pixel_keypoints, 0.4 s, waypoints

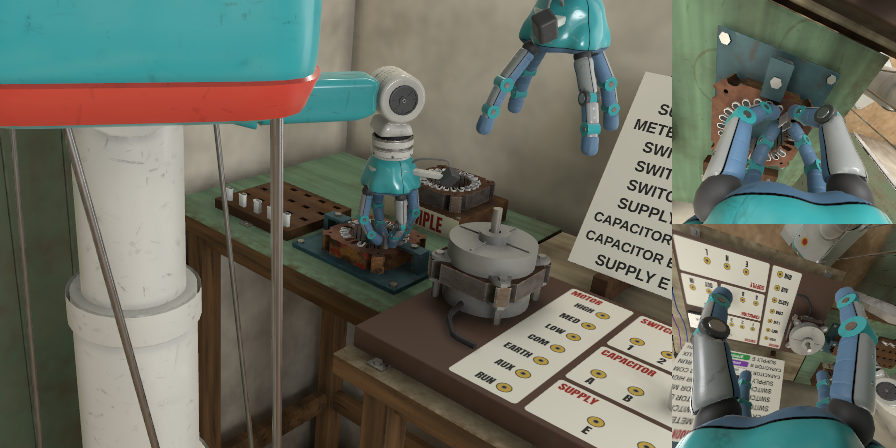R 218 -105 806, -6 92 40, -28 -40 87, 126, tips 0 -73 123, 72 0 123, 0 72 123, -72 0 123. L 77 17 1172, -2 92 39, 36 37 -85, 17, tips 0 16 123, 15 0 123, 0 -15 123, -15 0 123. Base. Camera 534, 6 -92 -40

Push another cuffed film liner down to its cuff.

R732167500 L556382492554505494546491491t500498500i499500500m500502500r502500500 B500500500
